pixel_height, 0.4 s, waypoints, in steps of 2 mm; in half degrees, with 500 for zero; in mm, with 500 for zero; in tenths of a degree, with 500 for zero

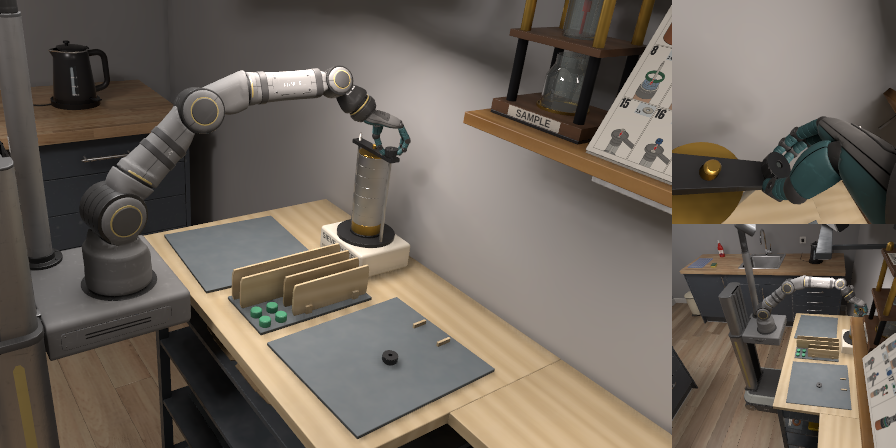R 171 493 1427, 22 97 13, 97 -21 -9, 26, tips 12 19 104, 20 58 105, 5 57 105. Base. Camera 1663, 4 44 90, 100 -8 0

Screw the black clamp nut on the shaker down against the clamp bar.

R391148586509541503486t503514497i499493498m500495498 B500500500
